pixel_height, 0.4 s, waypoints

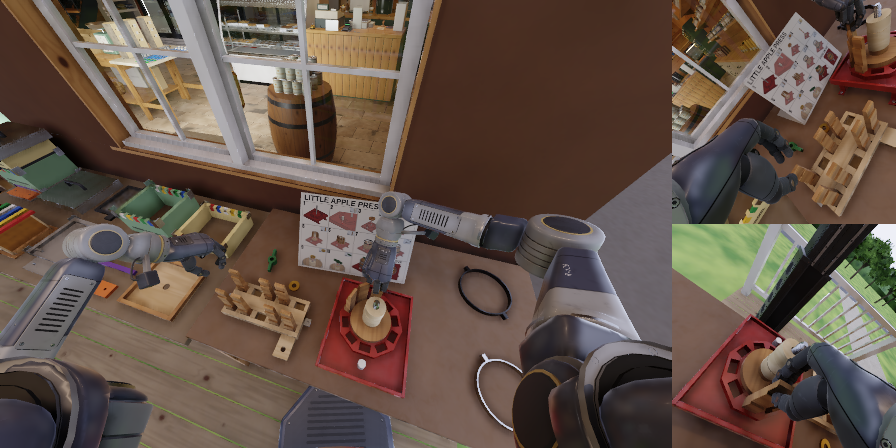R 127 604 288, 0 100 -2, -34 -1 -94, 5, tips 16 36 125, 25 55 126, 7 56 125, -10 43 56, -22 42 51. L -328 528 298, 0 100 -1, -69 0 -72, 21, tips 15 -28 124, 24 -65 125, 6 -65 125, -10 -41 66, -21 -39 59. Base. Camera 800, 0 76 65, 100 0 0

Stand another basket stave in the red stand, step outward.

R378285187500500500495t504520493i497490496m499492497r500499500l501499501 L211267272500500500501t500500500i500499500r500500499l500500500 B500500500
